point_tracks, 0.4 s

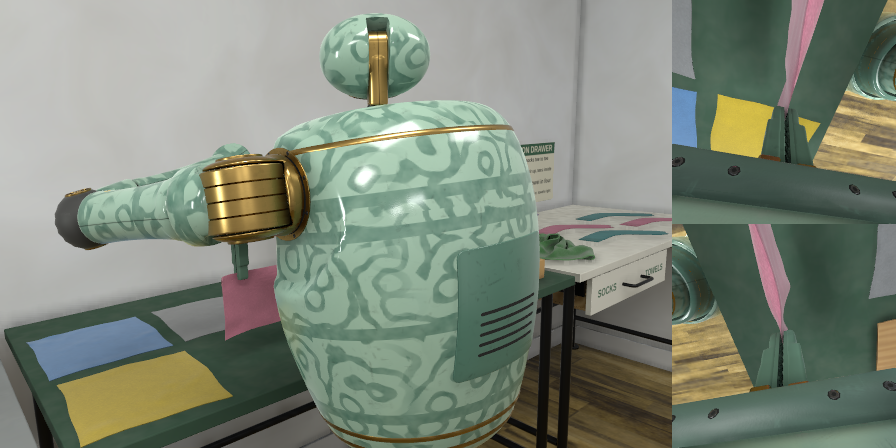R -64 76 1165, 3 98 18, -63 -12 77, 2. L -188 97 1067, 3 98 18, 63 12 -77, 2. Base. Camera 466, -3 -98 -18
0: (303.5, 203.4, 1.144)
1: (308.5, 259.1, 1.156)
2: (302.5, 257.4, 1.173)
10: (236.2, 212.1, 1.045)
11: (242.9, 272.8, 1.059)
12: (237.4, 270.7, 1.076)
base: (0.000, 0.000, 0.000)

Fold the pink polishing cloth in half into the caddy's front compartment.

0: (303.5, 203.4, 1.144)
1: (308.2, 259.1, 1.157)
2: (302.8, 257.5, 1.172)
10: (236.2, 212.1, 1.045)
11: (242.6, 272.7, 1.060)
12: (237.6, 270.8, 1.075)
